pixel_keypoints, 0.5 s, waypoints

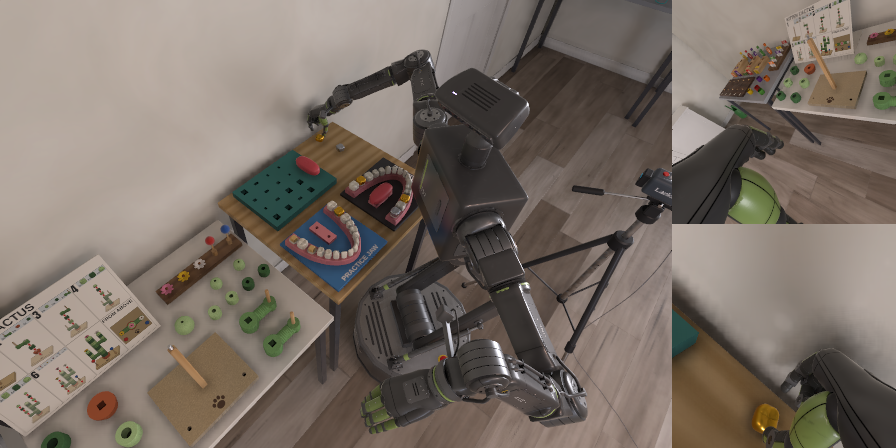R -75 -389 1649, -2 61 79, -84 -44 32, 27, tips 15 18 124, 15 77 126, 7 43 74, -10 40 66, -21 39 60. L 114 334 748, -1 61 80, 98 -14 12, 96, tips 15 12 123, 21 -106 124, 4 -106 125, -13 -107 122, -28 -104 102. Base. Camera 1124, 1 -61 -80

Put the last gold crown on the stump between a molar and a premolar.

R483332512487370513479366509t500500500i500498500m499500500r500501500l500500499 L568735500 B500500500
